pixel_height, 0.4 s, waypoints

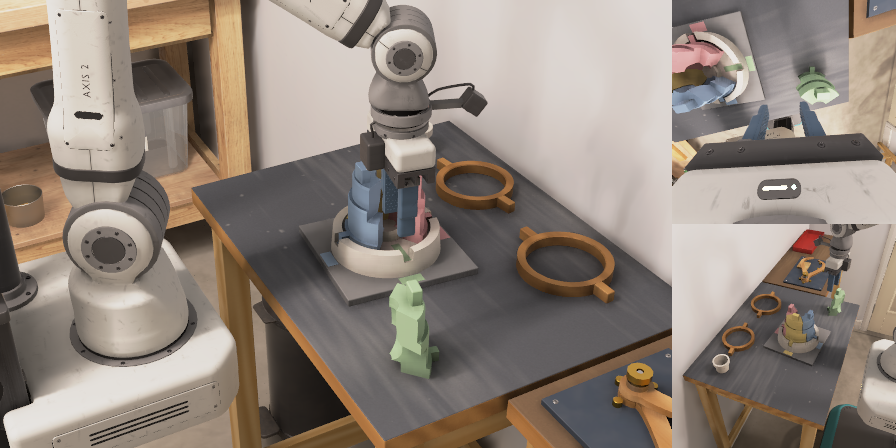R 70 653 1013, 0 100 1, 28 1 -96, 44. Camera 832, -1 55 84, 100 1 0

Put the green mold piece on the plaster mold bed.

R415267148499504500500
